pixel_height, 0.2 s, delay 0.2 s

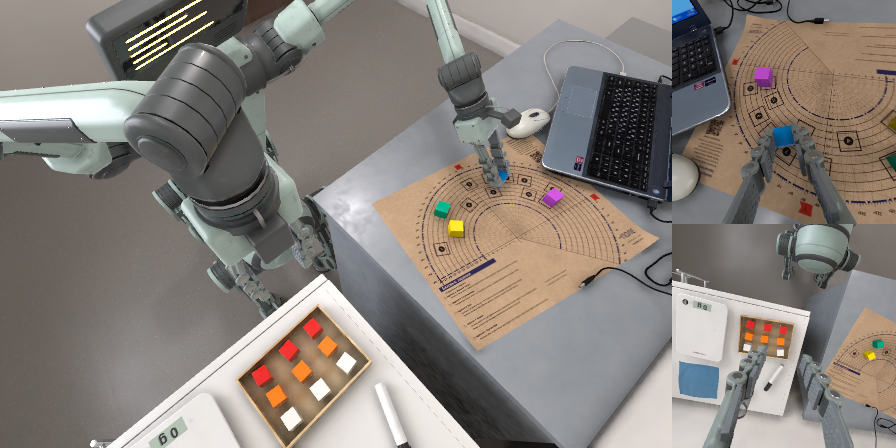R -98 388 165, 0 100 0, 77 0 64, 50. L 302 644 485, 45 82 -35, -62 0 -78, 24. Camera 663, -7 86 50, 100 8 0

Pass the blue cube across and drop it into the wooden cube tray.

R305246271516515501500 L501162054489499511476
